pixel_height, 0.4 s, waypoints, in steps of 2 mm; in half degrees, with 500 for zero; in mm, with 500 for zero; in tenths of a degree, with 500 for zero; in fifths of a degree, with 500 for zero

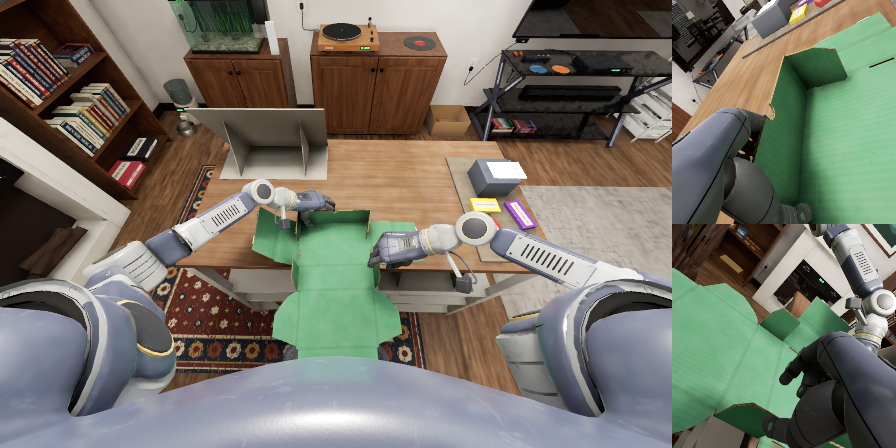R 118 559 210, -23 97 3, -97 -23 0, 21, tips 15 22 125, 15 72 126, 6 44 74, -10 40 66, -21 40 59. L -50 639 403, 23 97 0, -89 21 -40, 60, tips 16 -9 124, 21 -84 125, 4 -84 125, -12 -85 122, -27 -87 110. Base. Head 0 60. Camera 1484, 0 86 52, 100 0 0

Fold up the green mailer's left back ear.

R380265459501500499492t500506500i500495500m500500500r500500500l500500500 L321221415500501498501t501501501i501500501m500500500r500500500l500500500 B500500500 E501500
